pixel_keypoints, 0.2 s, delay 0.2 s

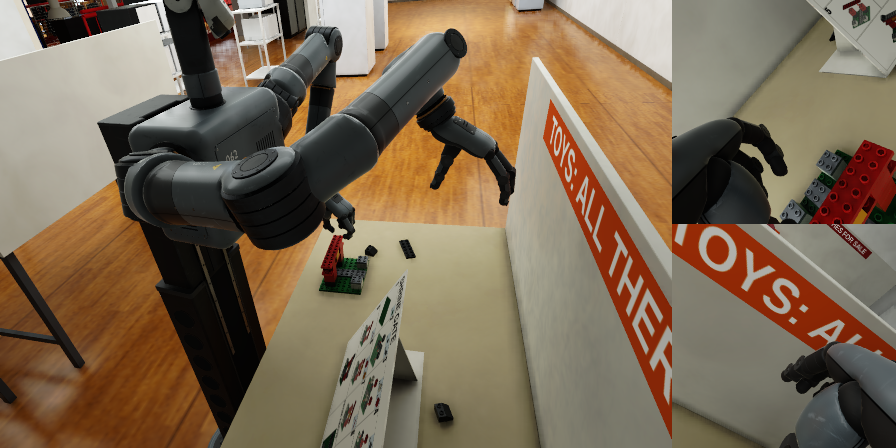R 237 -67 736, 9 83 55, 92 13 -36, 96, tips 17 -13 122, 29 106 123, 6 107 125, -18 107 121. L 11 32 1240, 8 84 54, -81 -25 52, 23, tips 16 -19 108, 26 -74 109, 6 -43 74, -13 -40 65. Base. Camera 1606, -9 -83 -55

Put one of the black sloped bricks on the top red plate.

R638345501 L510462525504512517521512530t501502499i500499500m500500500r500500501 B500500500
